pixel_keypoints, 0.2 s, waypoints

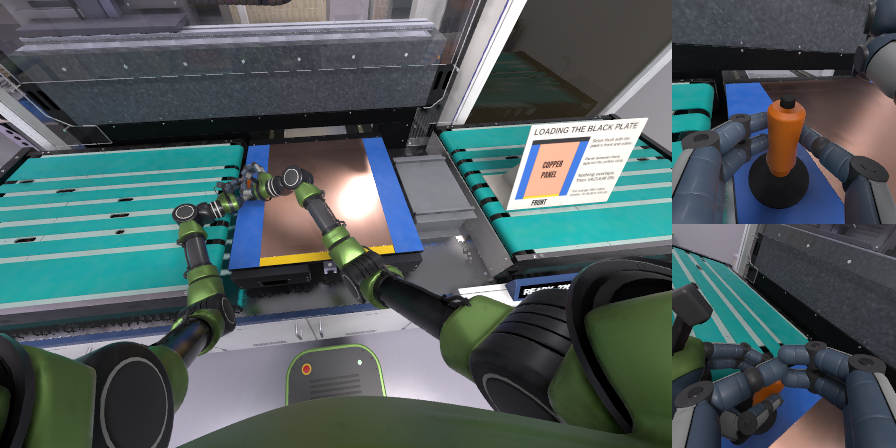R -320 -172 778, -76 -45 47, 50 -87 -2, 0, tips 0 -6 129, 12 4 130, -12 4 130. L -339 -153 857, 28 -68 67, 96 24 -16, 22, tips 0 20 145, 12 -20 146, -12 -19 146. Base. Camera 842, 0 -56 -83

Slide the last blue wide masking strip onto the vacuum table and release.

R421435502402424518406418525t500501500i500499499m500499499 L392468501414440502408438499t500471486i500524490m500524490 B500500500
